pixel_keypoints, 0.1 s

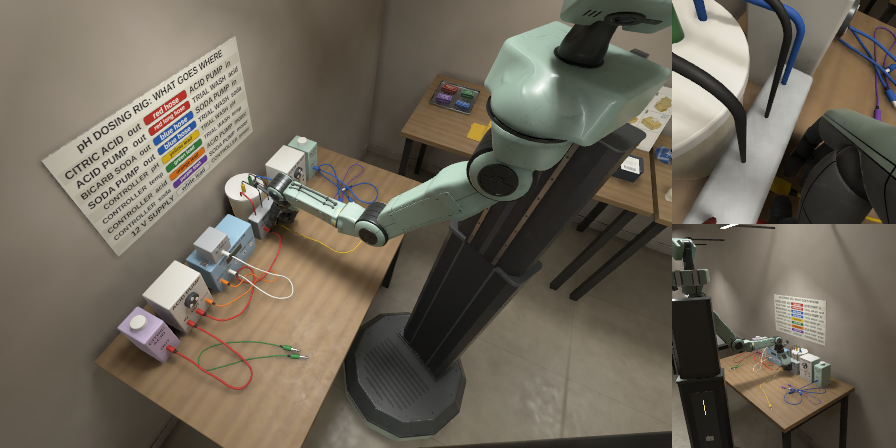R -231 1 1363, -42 74 52, 44 -34 83, 12, tips 22 35 128, 23 79 131, 8 52 89, -13 48 79. Base. Camera 1976, 3 -62 -78

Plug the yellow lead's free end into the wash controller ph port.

R450460498436500494443495501t500500500i500500500m500500500r500500500 B500500500
